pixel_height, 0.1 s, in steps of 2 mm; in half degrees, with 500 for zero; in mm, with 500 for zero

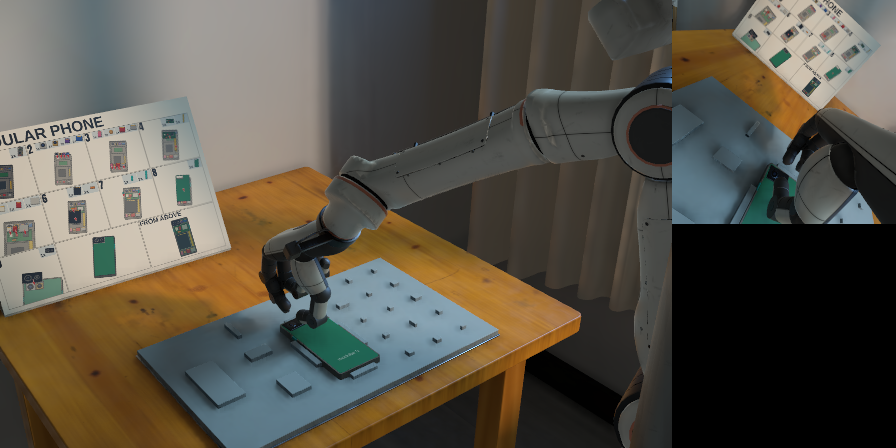R -64 726 1106, 1 100 0, -65 0 76, 10, tips 24 44 155, 25 89 156, 9 62 106, -14 57 94, -31 55 85. Camera 1511, 0 45 89, 100 0 0

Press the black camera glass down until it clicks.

R293322387500500500499t500500499i500500500m500500500r500500501l500500500
